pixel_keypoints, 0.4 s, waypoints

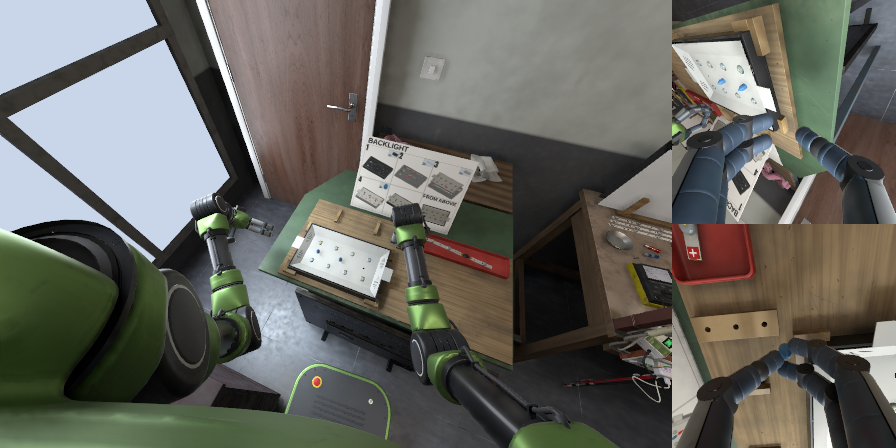R 224 58 924, -1 58 81, -38 75 -54, 0, tips 0 -9 144, 12 12 147, -12 0 143. L -247 23 904, 69 34 64, -64 -13 76, 22, tips 0 20 145, 12 -19 147, -12 -19 147. Base. Camera 1710, 0 -58 -82

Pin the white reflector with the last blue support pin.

R540515454535542455534548453t500510496i500484493m500497498 L400491500428507495432509504t500500500i500500500m500500500 B500500500
